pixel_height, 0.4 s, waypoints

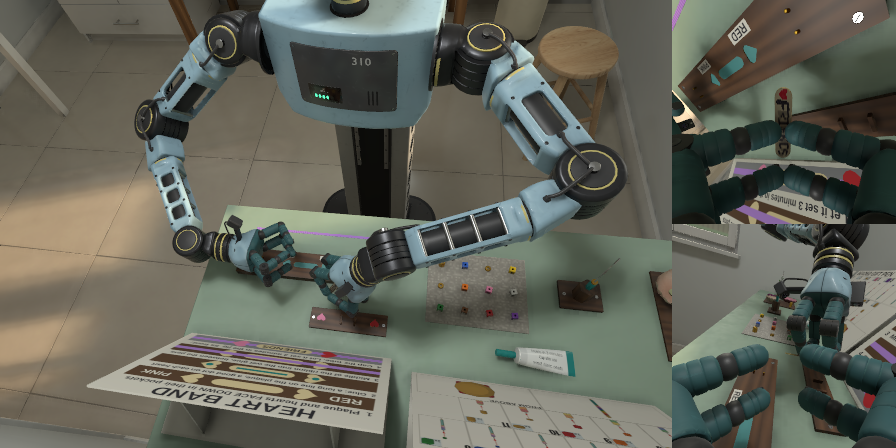R -158 754 377, 99 1 -16, -15 -26 -95, 20, tips 19 -18 110, 19 18 109, -19 18 109, -19 -18 109. L -93 791 313, -53 85 9, 64 46 -62, 2, tips 19 8 109, 19 -9 109, -19 -7 108, -19 7 108. Base. Camera 862, -9 86 50, 99 10 0

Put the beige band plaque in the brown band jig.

R305255109500500500499t500500500i500500500m500500500r500500500 L328281079538459524498t500499499i500502499m500500500r500500500 B500500500
